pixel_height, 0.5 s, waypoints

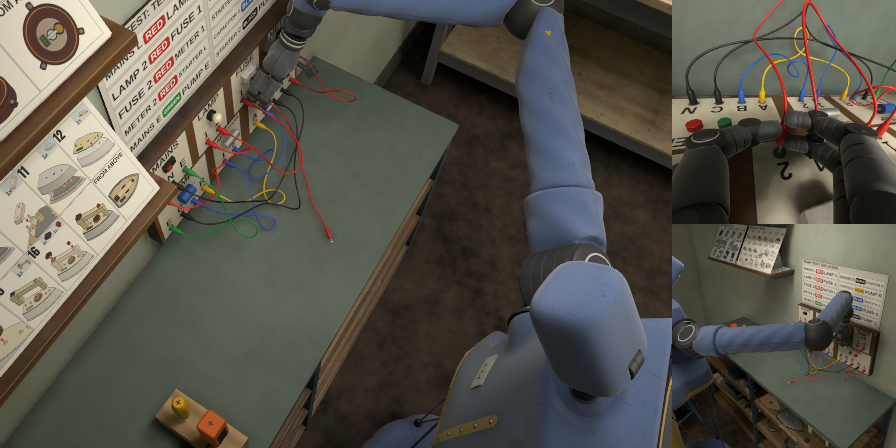R -85 1245 1026, -35 92 -16, -40 -30 -86, 2, tips 0 -14 159, 15 10 160, -15 11 160. Base. Camera 1489, 6 87 48, 100 -7 0

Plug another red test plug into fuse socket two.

R261097243500500500498t500510493i500491495m500492496 B500500500
